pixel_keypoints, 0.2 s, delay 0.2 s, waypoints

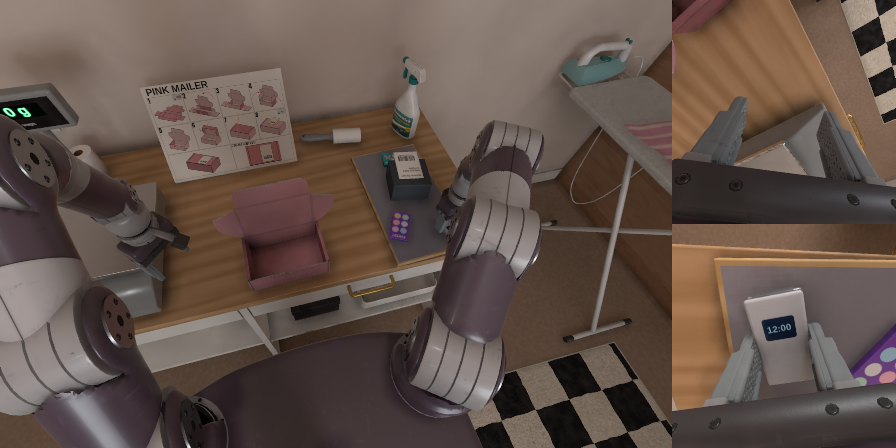R 325 -3 955, -1 55 83, -89 39 -26, 46. L -371 81 726, 0 53 85, -46 75 -47, 68. Base. Camera 1678, 0 -54 -84

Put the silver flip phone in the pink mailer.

R621434411616472420599484421 L308512501320577501348529500 B500500500
